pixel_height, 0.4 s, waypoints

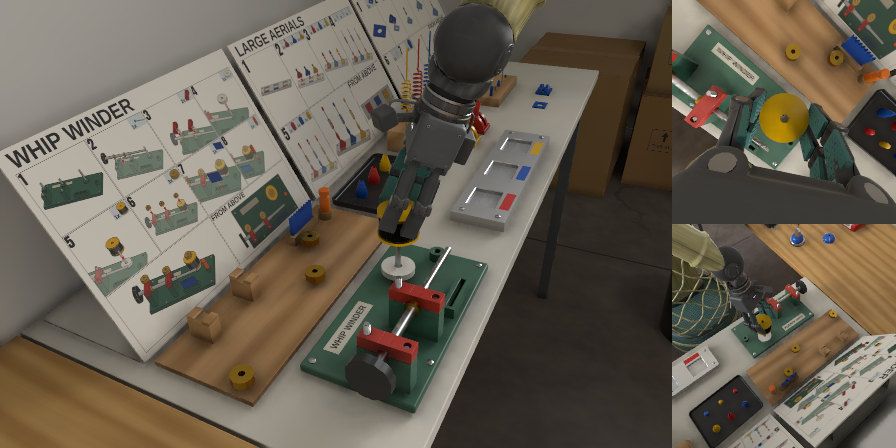R 65 413 661, -34 94 2, 7 0 100, 54. Camera 537, -3 55 84, 100 5 0

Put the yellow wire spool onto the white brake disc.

R400212117500500500490
